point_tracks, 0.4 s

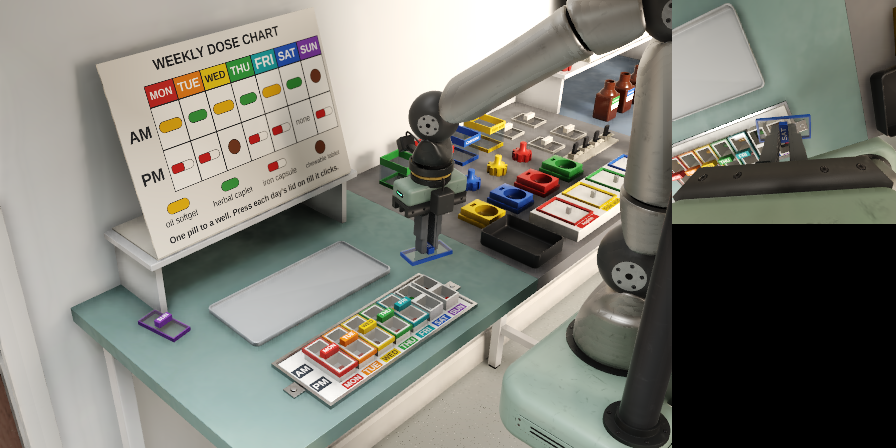R 149 32 1285, 1 86 50, 88 -24 40, 11. Base. Camera 1616, -1 -86 -51
0: (429.6, 177.0, 1.225)
1: (417.8, 244.7, 1.279)
2: (433.6, 239.8, 1.292)
base: (0.000, 0.000, 0.000)

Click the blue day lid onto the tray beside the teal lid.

0: (427.2, 186.7, 1.194)
1: (414.8, 252.2, 1.257)
2: (431.8, 253.8, 1.253)
